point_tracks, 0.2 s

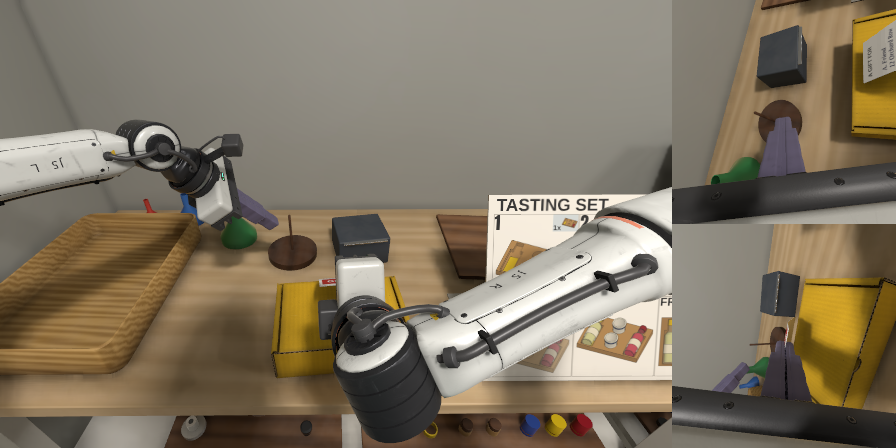R 14 91 480, -8 -7 99, 5 100 8, 0. L -131 -5 619, 45 38 81, 32 78 -54, 0. Base. Camera 499, 0 -83 -56
0: (356.0, 309.1, 0.361)
1: (343.9, 275.6, 0.479)
2: (344.5, 288.5, 0.481)
10: (224.7, 192.8, 0.522)
11: (270.0, 224.6, 0.614)
12: (267.9, 216.8, 0.625)
base: (0.000, 0.000, 0.000)

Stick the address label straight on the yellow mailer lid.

0: (356.4, 321.3, 0.368)
1: (344.4, 285.1, 0.487)
2: (345.0, 298.4, 0.488)
10: (226.0, 193.1, 0.520)
11: (271.5, 226.1, 0.610)
12: (268.9, 216.8, 0.623)
